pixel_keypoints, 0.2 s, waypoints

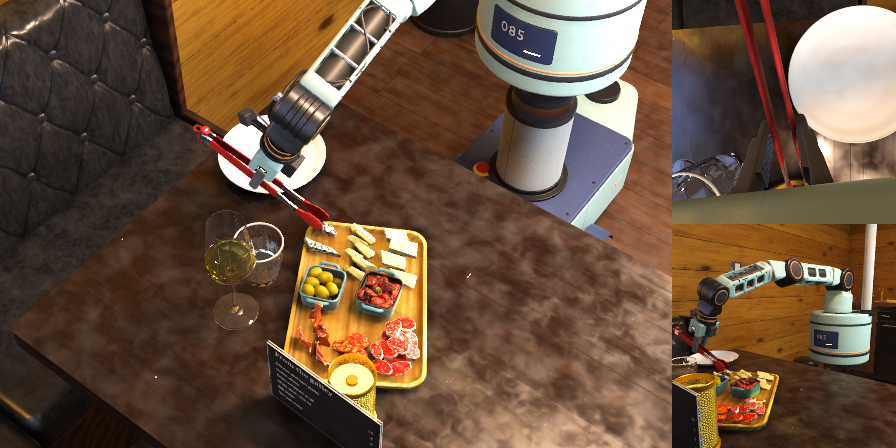R -137 -75 1901, -36 42 83, 49 -68 55, 22. Camera 1475, 0 -65 -76

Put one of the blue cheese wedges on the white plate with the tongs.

R442376494414436495426416493
